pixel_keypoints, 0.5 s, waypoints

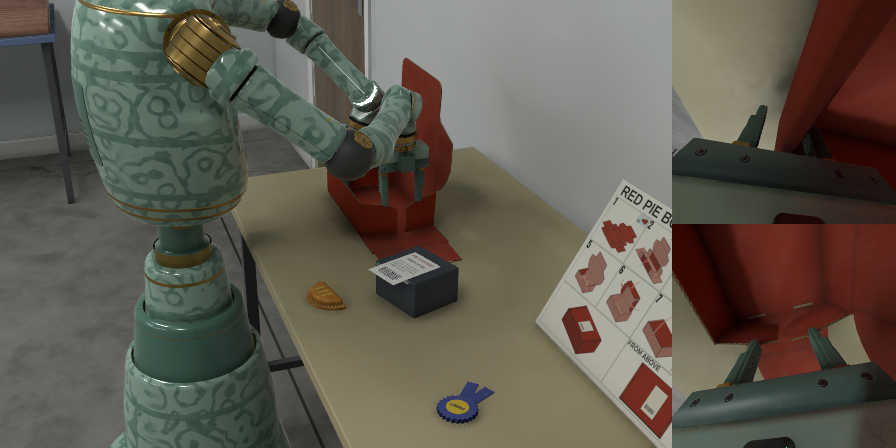R 143 -58 1906, 4 89 44, 96 -16 24, 67. L 15 -115 2161, -31 88 35, 30 44 -84, 46. Base. Camera 1638, -2 -90 -43

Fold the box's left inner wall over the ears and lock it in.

R564391502546470502580463501 L520373506508445508501430505 B500500500
